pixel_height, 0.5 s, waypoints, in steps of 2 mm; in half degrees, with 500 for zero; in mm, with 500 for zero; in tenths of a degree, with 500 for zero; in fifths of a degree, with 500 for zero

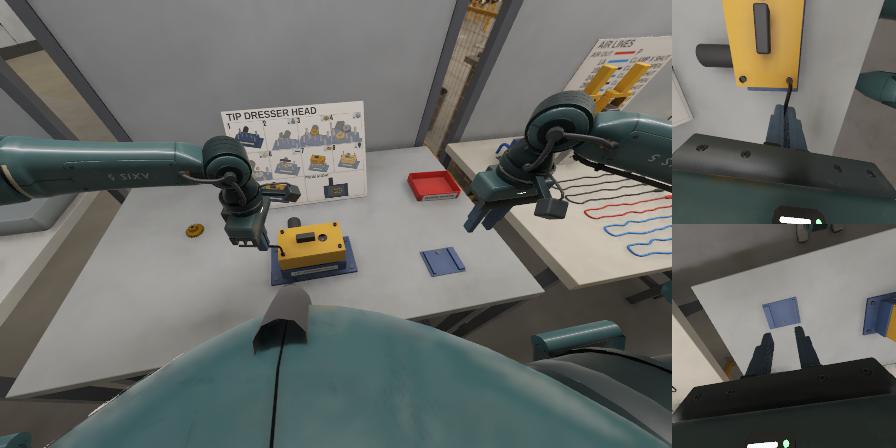R 290 347 291, 0 100 1, -98 0 -18, 30. L -160 405 284, 1 100 0, -2 0 -100, 4. Base. Head -10 50. Camera 1400, 0 77 64, 100 0 0

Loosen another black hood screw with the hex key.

R479223526 L270255497500364500496 B500500500 E500500
